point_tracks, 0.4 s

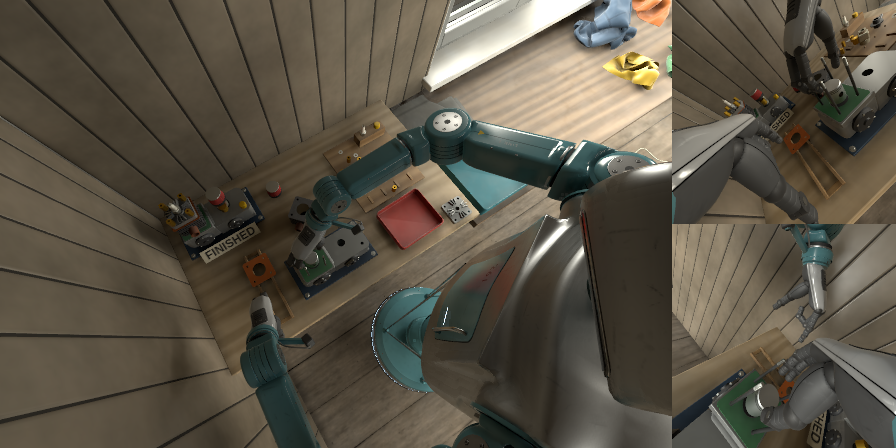R -71 85 846, 2 35 94, -73 65 -23, 52, tips 15 13 124, 21 80 126, 4 80 126. L -161 229 795, 3 35 94, 45 83 -32, 68, tips 15 10 124, 15 -103 124, 6 -44 74. Base. Camera 993, -3 -35 -94
0: (303.7, 241.1, 0.734)
1: (318.6, 245.5, 0.854)
2: (298.6, 263.5, 0.838)
3: (0.015, 0.013, 0.124)
4: (0.021, 0.080, 0.126)
5: (0.004, 0.080, 0.126)
10: (259.4, 309.3, 0.683)
11: (278.2, 330.0, 0.781)
12: (264.6, 297.8, 0.809)
13: (0.015, 0.010, 0.124)
14: (0.015, -0.103, 0.124)
15: (0.006, -0.044, 0.074)
base: (0.000, 0.000, 0.000)

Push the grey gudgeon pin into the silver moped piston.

0: (300.9, 234.6, 0.689)
1: (317.0, 240.3, 0.809)
2: (295.9, 259.2, 0.793)
5: (0.004, 0.079, 0.126)
10: (259.4, 309.3, 0.683)
11: (278.2, 330.1, 0.781)
12: (264.6, 297.8, 0.809)
15: (0.006, -0.043, 0.075)
